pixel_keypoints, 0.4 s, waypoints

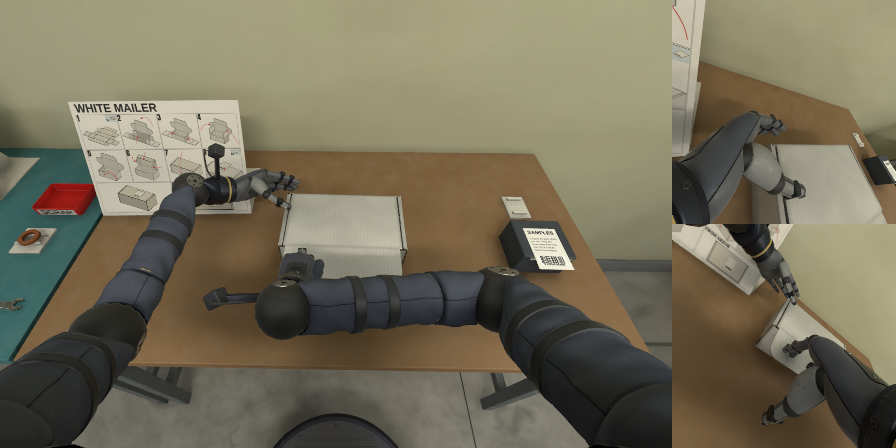R -79 129 615, -1 55 83, 4 -83 55, 96, tips 15 -9 124, 24 103 125, 6 103 125, -10 41 66, -21 39 60. L -113 -75 761, 91 36 21, -6 61 -79, 88, tips 15 5 124, 24 -98 125, 6 -98 125, -13 -111 120, -38 -123 85. Base. Head 0 52. Camera 1482, 0 -62 -79

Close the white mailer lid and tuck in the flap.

R451558504455639506461561501t500500500i500500500m500499500l500500500 L416439512458485515465451507t500500501i500500500m500500500r500500500l500500500 B500500500 E501499
